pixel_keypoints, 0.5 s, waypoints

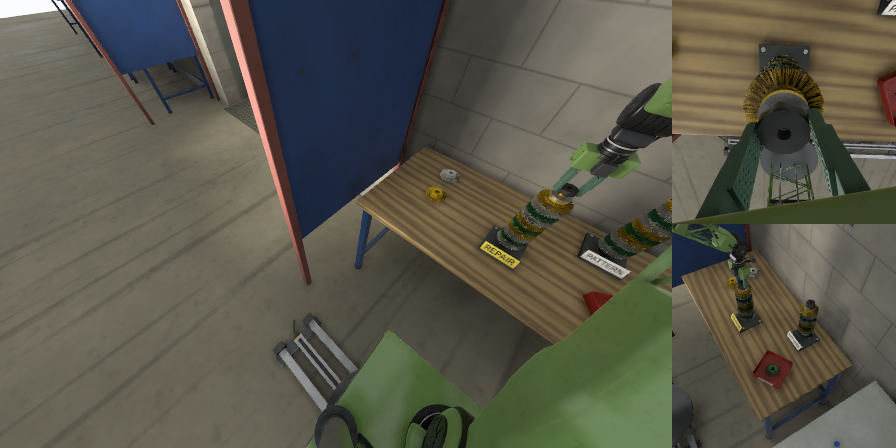R 692 -98 673, 0 59 81, 89 37 -27, 46. Base. Camera 801, 0 -59 -81

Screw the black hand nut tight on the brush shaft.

R767400498717452477740446520 B500500500
